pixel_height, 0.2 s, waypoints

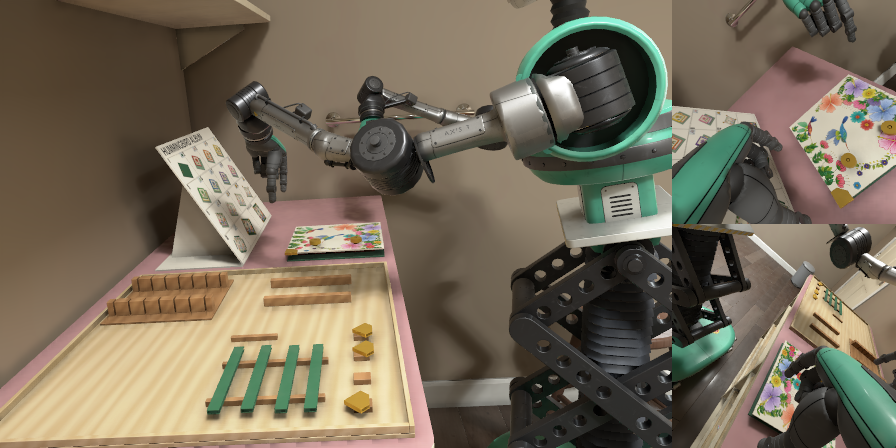R 95 247 1358, 1 100 1, -4 1 -100, 53, tips 15 0 124, 15 93 125, 6 43 74, -10 40 66, -21 39 59. L -140 235 1179, -1 100 1, -15 0 -99, 56, tips 16 0 125, 15 -98 126, 7 -44 72, -10 -41 63, -21 -39 57. Base. Camera 385, -2 26 97, 100 7 0

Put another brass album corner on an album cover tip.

R381174138500500500499i500500500m500500501r500500500l500500500 L277190150500500500514t499511498i501493498m500500501r500500502l500500503 B500500500
